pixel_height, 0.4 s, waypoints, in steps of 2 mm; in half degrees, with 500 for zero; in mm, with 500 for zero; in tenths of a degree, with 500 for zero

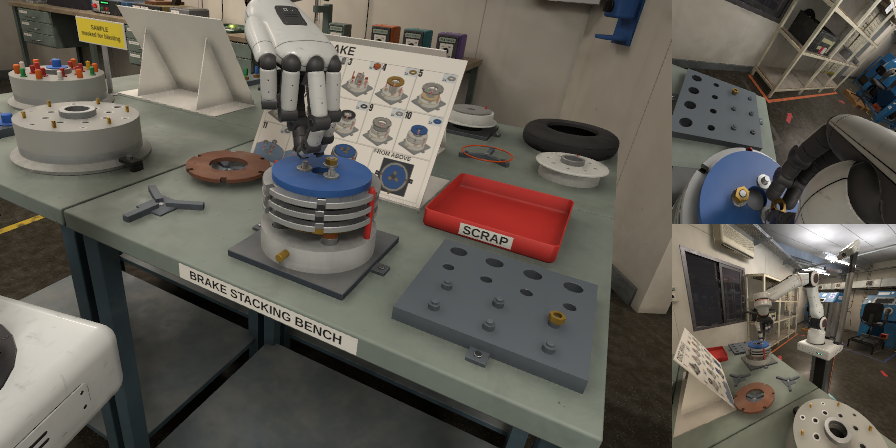R -27 209 655, 3 100 -6, 50 -7 -86, 9, tips 21 51 176, 33 80 177, 9 82 178, -14 61 80, -31 59 72. Base. Camera 1264, 3 46 89, 100 -7 0

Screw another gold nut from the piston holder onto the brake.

R305146523500501501491t500508497i500498499m500496498r499500500l501500500 B500500500
